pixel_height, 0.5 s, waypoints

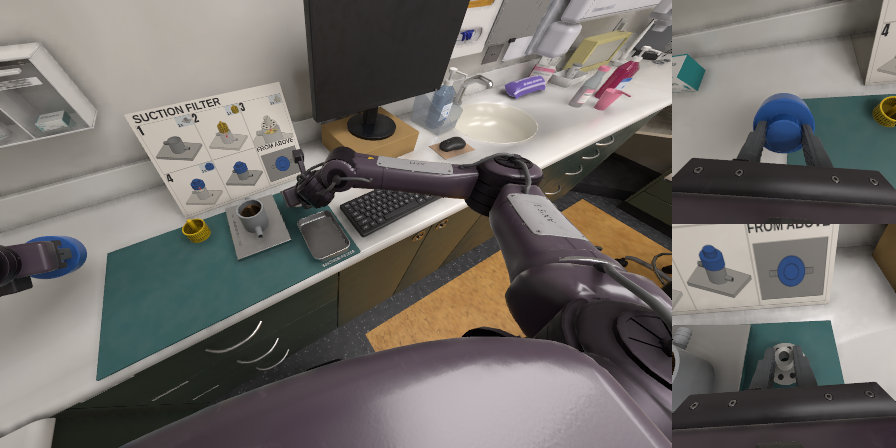R -120 484 492, -38 68 63, 86 0 52, 22. L -537 365 202, -49 71 51, 85 27 45, 43. Base. Camera 548, 0 79 61, 100 0 0

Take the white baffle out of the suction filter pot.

R296196048500500500479 L042257183500500500490 B500500500
